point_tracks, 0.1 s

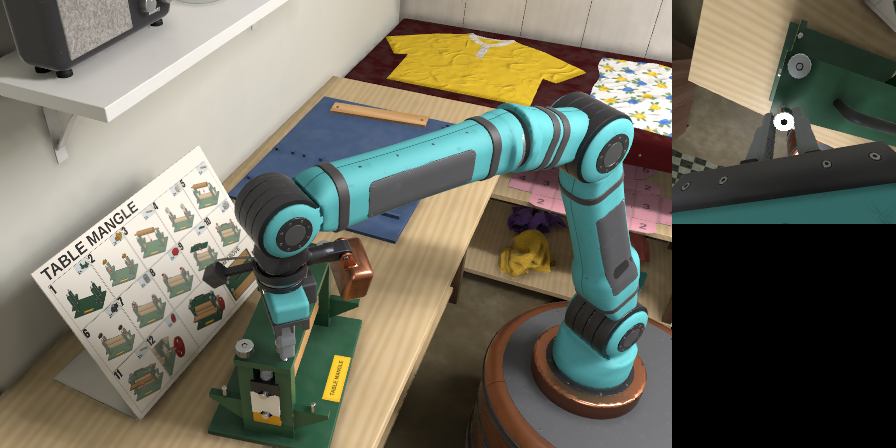R -74 166 943, -1 79 61, -31 -58 75, 23. Base. Camera 934, 1 -79 -61
0: (279.7, 277.5, 0.869)
1: (286.9, 351.5, 0.926)
2: (279.3, 329.6, 0.959)
base: (0.000, 0.000, 0.000)

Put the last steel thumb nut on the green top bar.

0: (279.9, 283.6, 0.876)
1: (286.2, 354.3, 0.937)
2: (280.2, 337.0, 0.963)
